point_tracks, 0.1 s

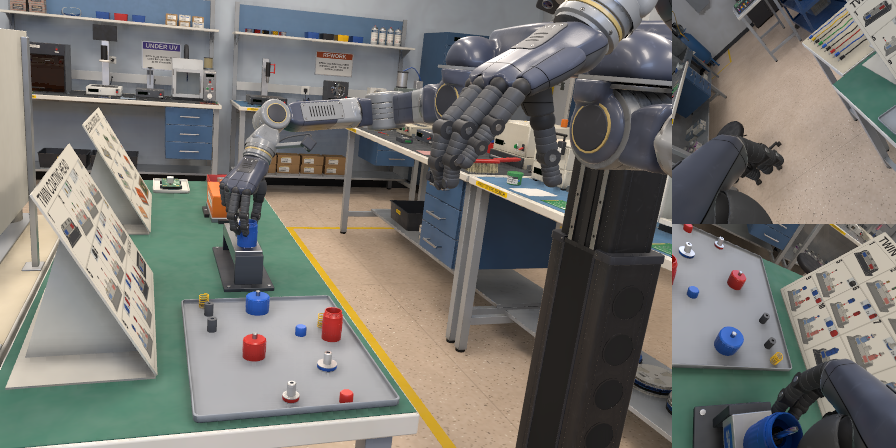R -178 4 1232, -7 96 26, -36 22 -91, 33, tips 14 22 124, 24 70 125, 6 70 125, -10 40 59, -21 40 54. L 148 -47 559, -8 96 26, 96 0 28, 96, tips 15 12 123, 21 -106 124, 4 -106 125, -13 -107 122, -28 -104 102. Base. Camera 1314, 8 -96 -26
0: (248.9, 166.6, 1.201)
1: (253.0, 222.3, 1.256)
2: (240.2, 228.1, 1.208)
3: (0.014, 0.022, 0.124)
4: (0.024, 0.070, 0.125)
5: (0.006, 0.070, 0.125)
6: (-0.010, 0.040, 0.059)
7: (-0.021, 0.040, 0.054)
10: (516.2, 35.7, 0.528)
11: (550.3, 173.7, 0.575)
12: (438.5, 170.5, 0.542)
13: (0.015, 0.012, 0.123)
14: (0.021, -0.106, 0.124)
15: (0.004, -0.106, 0.125)
16: (-0.013, -0.107, 0.122)
17: (-0.028, -0.104, 0.102)
base: (0.000, 0.000, 0.000)

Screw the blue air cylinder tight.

0: (249.4, 166.7, 1.201)
1: (254.0, 223.9, 1.247)
2: (239.8, 226.7, 1.218)
3: (0.016, 0.035, 0.122)
4: (0.023, 0.062, 0.124)
5: (0.006, 0.063, 0.123)
6: (-0.010, 0.041, 0.058)
7: (-0.021, 0.041, 0.052)
10: (515.7, 35.9, 0.528)
11: (550.0, 173.8, 0.575)
12: (438.1, 170.7, 0.542)
